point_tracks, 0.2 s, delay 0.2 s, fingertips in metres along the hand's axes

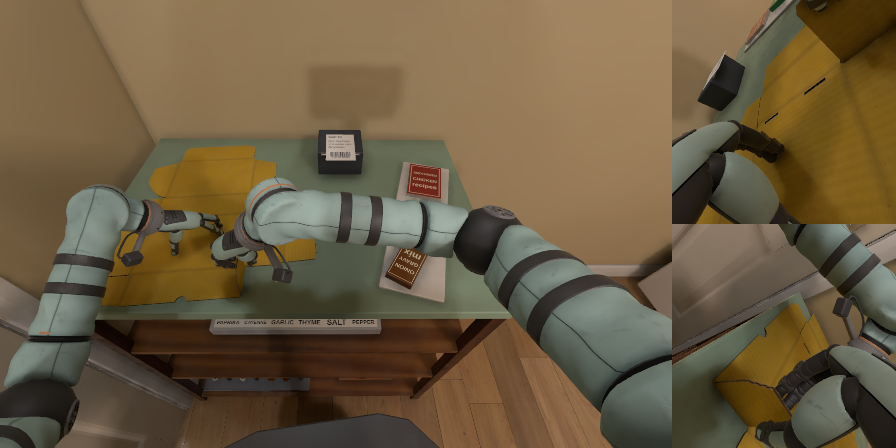R -179 71 553, -3 41 91, -100 4 -5, 21, tips 13 22 105, 18 56 105, 3 56 105. L -306 37 654, -7 54 84, -81 45 -36, 81, tips 12 12 103, 18 -89 104, 3 -89 105. Base. Camera 537, 1 -65 -76
0: (218.5, 237.3, 0.443)
1: (250.9, 260.5, 0.553)
2: (228.6, 261.5, 0.552)
3 thumb: (0.013, 0.022, 0.105)
4 index: (0.018, 0.056, 0.105)
5 middle: (0.003, 0.056, 0.105)
10: (177.0, 208.1, 0.554)
11: (174.4, 250.7, 0.636)
12: (219.0, 229.2, 0.673)
13 thumb: (0.012, 0.012, 0.103)
14 index: (0.018, -0.089, 0.104)
15 middle: (0.003, -0.089, 0.105)
base: (0.000, 0.000, 0.000)

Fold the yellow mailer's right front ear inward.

0: (220.2, 239.9, 0.451)
1: (251.7, 262.4, 0.561)
2: (229.9, 263.3, 0.559)
5 middle: (0.003, 0.056, 0.106)
10: (179.5, 210.5, 0.562)
11: (175.7, 252.8, 0.642)
12: (220.0, 231.9, 0.680)
13 thumb: (0.015, 0.007, 0.105)
15 middle: (0.004, -0.093, 0.106)
